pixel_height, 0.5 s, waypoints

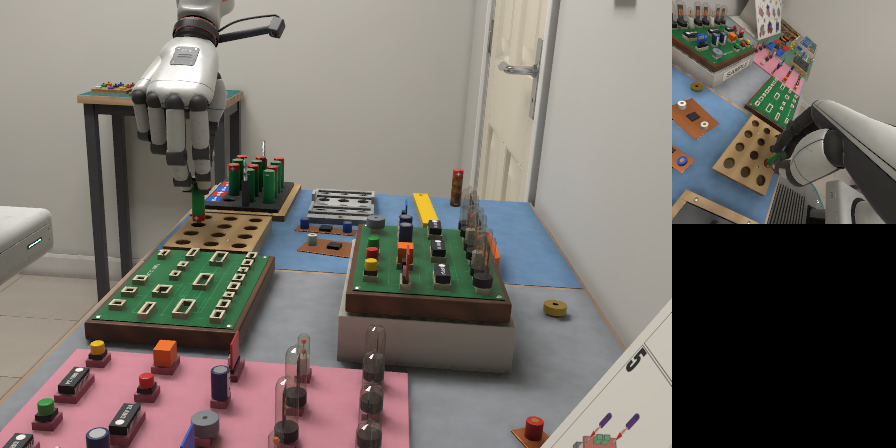R -186 247 967, 0 100 0, -10 0 -100, 9, tips 22 50 176, 34 79 178, 9 81 178, -14 57 86, -30 57 77. Base. Camera 338, 1 31 95, 100 -4 0

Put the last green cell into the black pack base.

R209128148500544501491t500512497i499494498m500494498r499503494l500502495 B500500500
